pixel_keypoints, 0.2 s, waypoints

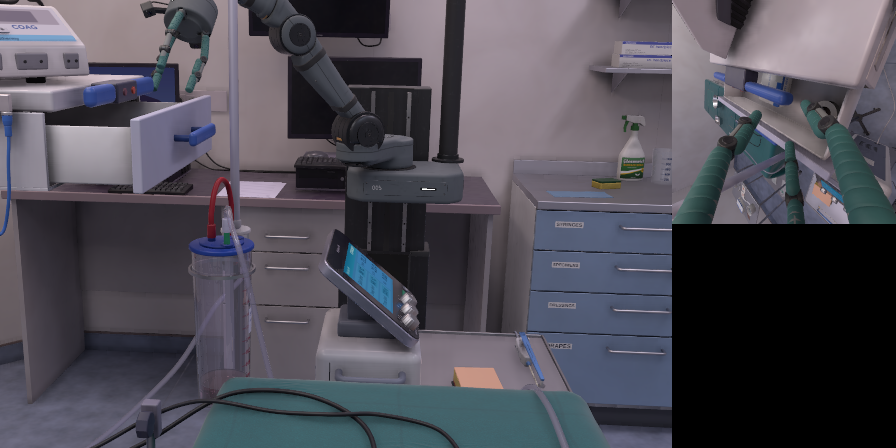R -325 -285 1527, -16 85 -50, -78 20 59, 70. Base. Camera 728, 2 -97 -24

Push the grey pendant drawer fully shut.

R349215500 B500500500
